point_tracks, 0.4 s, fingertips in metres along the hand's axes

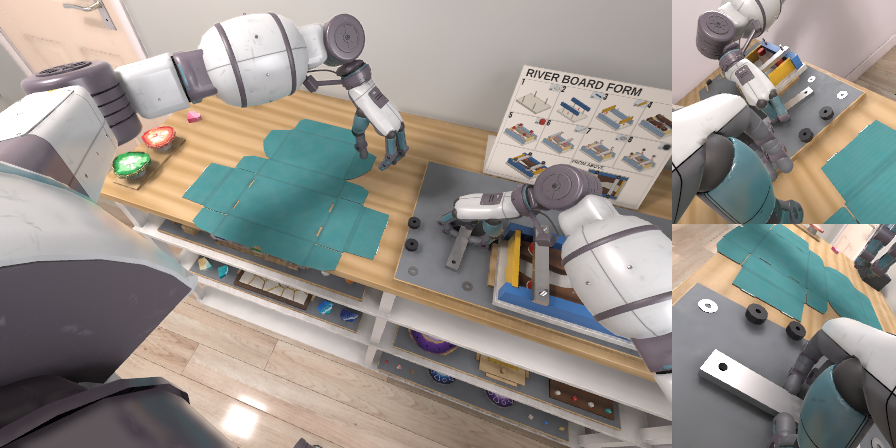R 303 34 792, -1 58 81, -87 -41 29, 9, tips 25 36 133, 27 77 134, 9 54 82. L 90 -157 769, 0 59 81, -84 -44 32, 34, tips 21 -31 154, 30 -85 155, 5 -85 155. Base. Camera 675, 0 -59 -81
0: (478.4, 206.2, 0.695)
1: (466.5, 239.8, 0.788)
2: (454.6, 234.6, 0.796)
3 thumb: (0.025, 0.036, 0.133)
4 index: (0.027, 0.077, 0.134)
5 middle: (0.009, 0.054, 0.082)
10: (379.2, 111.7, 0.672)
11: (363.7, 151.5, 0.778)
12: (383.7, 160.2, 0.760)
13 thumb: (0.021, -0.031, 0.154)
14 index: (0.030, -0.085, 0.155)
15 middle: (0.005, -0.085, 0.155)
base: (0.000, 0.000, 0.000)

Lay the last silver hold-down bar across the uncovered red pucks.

0: (479.1, 204.6, 0.691)
1: (465.3, 237.8, 0.785)
2: (457.1, 234.3, 0.791)
3 thumb: (0.026, 0.047, 0.129)
4 index: (0.029, 0.065, 0.129)
5 middle: (0.009, 0.055, 0.079)
10: (379.3, 111.5, 0.672)
11: (363.7, 151.3, 0.778)
12: (383.9, 160.0, 0.761)
13 thumb: (0.021, -0.030, 0.154)
